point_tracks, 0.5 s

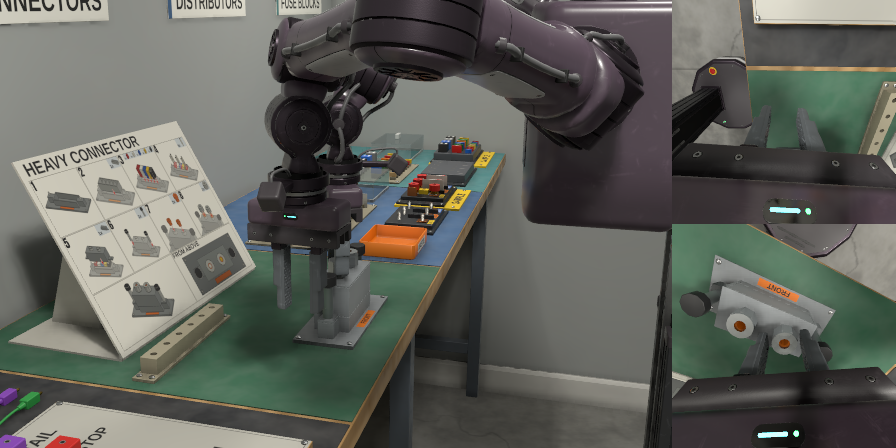R 3 55 1181, 0 96 26, 20 26 -94, 37. L -42 89 945, 0 97 26, -93 -9 35, 31. Base. Camera 464, 0 -97 -26
0: (337.2, 180.6, 1.150)
1: (333.4, 254.6, 1.209)
2: (341.4, 266.4, 1.154)
10: (297.9, 199.1, 0.914)
11: (280.1, 295.8, 0.954)
12: (319.5, 301.1, 0.936)
base: (0.000, 0.000, 0.000)

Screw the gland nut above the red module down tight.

0: (337.4, 179.9, 1.150)
1: (318.8, 258.1, 1.189)
2: (356.3, 261.3, 1.174)
10: (297.9, 198.9, 0.914)
11: (280.1, 295.6, 0.954)
12: (319.5, 300.9, 0.936)
